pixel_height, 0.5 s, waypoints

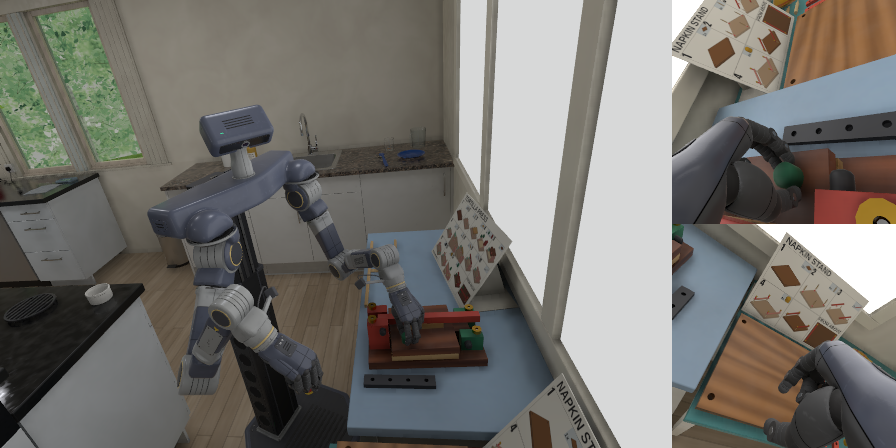R -153 644 571, 0 100 0, 95 0 -32, 18, tips 15 24 125, 16 69 125, 7 44 74, -10 40 66, -22 39 59. L 100 794 849, 0 100 1, -41 -1 91, 24, tips 15 -33 125, 24 -71 126, 6 -71 126, -10 -40 66, -21 -39 60. Base. Camera 887, -6 43 90, 99 13 0

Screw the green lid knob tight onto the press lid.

R303384242500500500499t500499500i500500500m500500500r500500500l500500500 L405334093500628501480t500488496i499507499m500508498r500500497l501500497 B500500500
